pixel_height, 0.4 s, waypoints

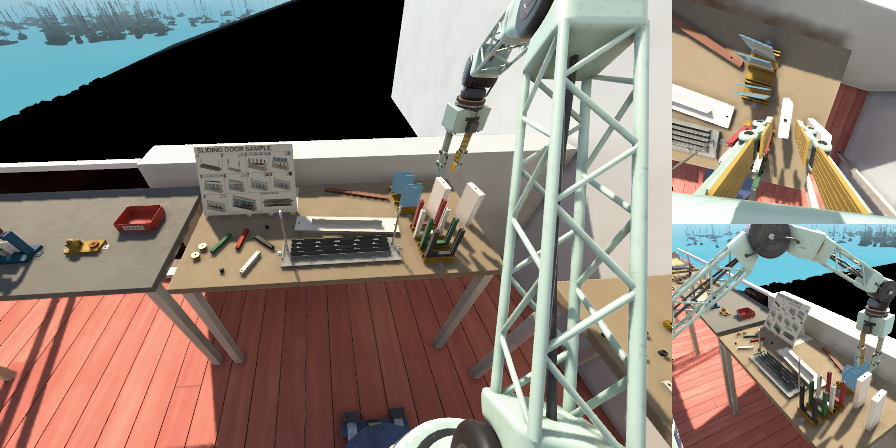R 445 544 893, 0 100 -1, 98 0 20, 44. Base. Camera 783, 0 69 72, 100 0 0

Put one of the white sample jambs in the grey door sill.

R442182165500500500500
